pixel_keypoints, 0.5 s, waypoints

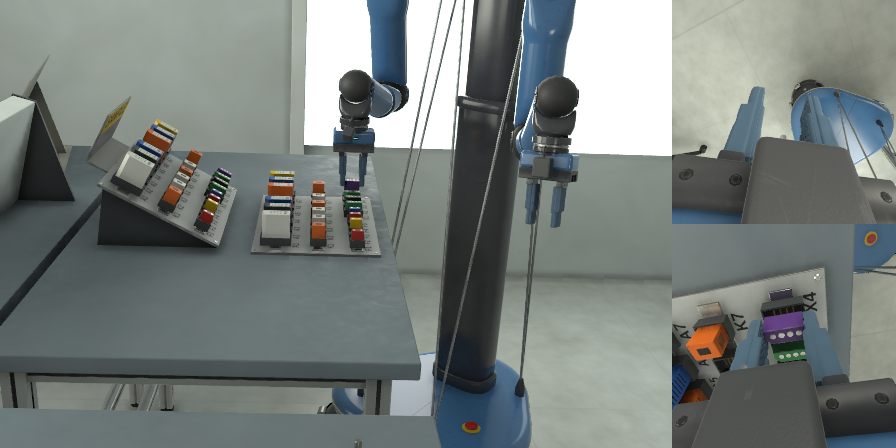R 38 -104 1862, -3 94 34, 100 3 3, 35. L 382 -9 1447, -7 99 15, -84 -14 52, 36. Base. Camera 588, 4 -94 -34

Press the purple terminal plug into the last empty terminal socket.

R517363502506437502524438502 L712394500 B500500500
